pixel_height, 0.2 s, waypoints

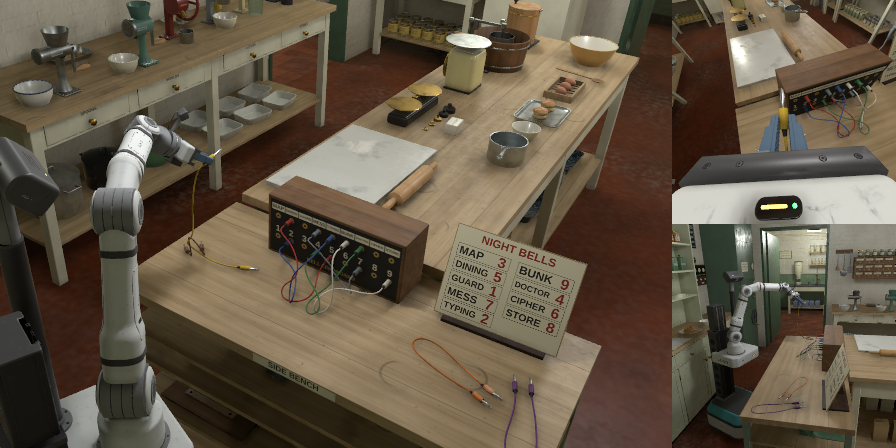R -308 904 1714, 60 58 55, 67 0 -74, 13. Base. Camera 1297, 3 54 84, 100 -6 0

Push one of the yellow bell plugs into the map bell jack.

R204140445506486494487
